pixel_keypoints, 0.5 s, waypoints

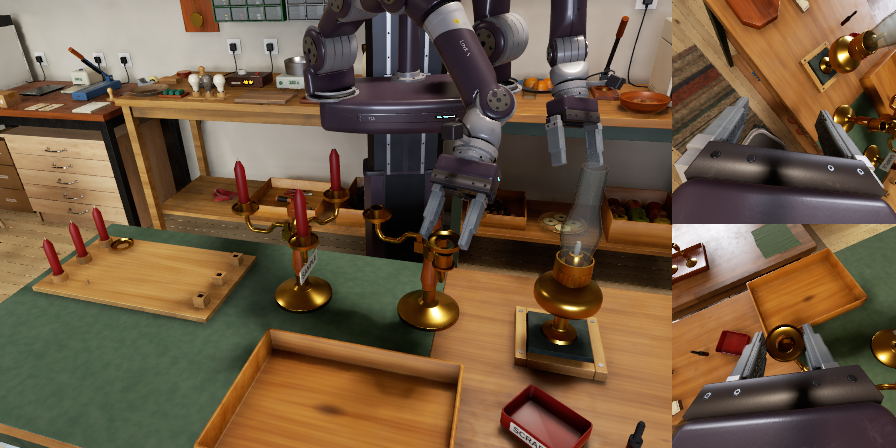R 168 17 759, -37 91 -19, -84 -24 49, 51. L 482 -128 985, 6 100 -7, -91 2 -42, 94. Base. Camera 633, -5 -87 -49

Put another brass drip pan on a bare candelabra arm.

R632420505628530507590515500 L733316500718402500758405500 B500500500
